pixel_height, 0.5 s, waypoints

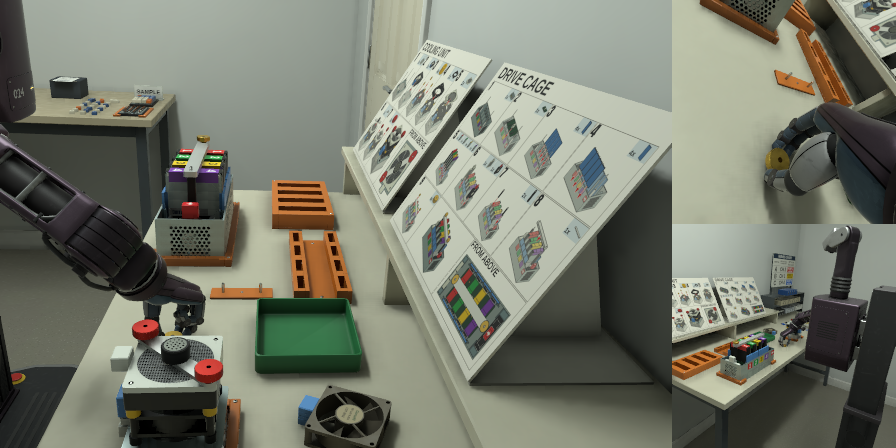R -198 445 669, 0 100 0, 57 0 82, 20, tips 13 22 105, 20 54 106, 5 54 105, -8 34 54, -18 33 49. Base. Camera 458, 2 37 93, 100 -6 0

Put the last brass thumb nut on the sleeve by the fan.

R171322033500500500484t501511498i499495499m500495499r500500497l501500497 B500500500
